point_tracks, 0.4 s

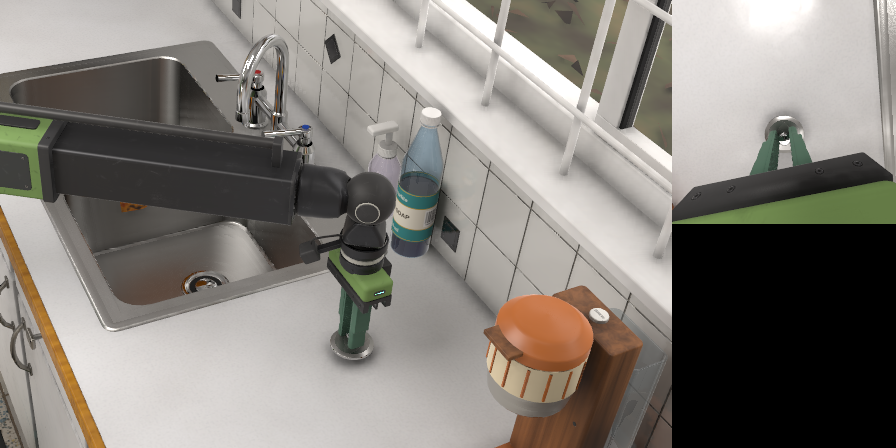R 24 166 1544, -9 79 61, -47 -57 67, 19. Camera 1283, 9 -79 -61
0: (358.6, 272.8, 1.470)
1: (356.9, 340.8, 1.531)
2: (344.6, 324.2, 1.557)

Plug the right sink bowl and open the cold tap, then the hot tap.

0: (360.9, 258.1, 1.454)
1: (356.0, 323.3, 1.521)
2: (349.7, 314.9, 1.534)
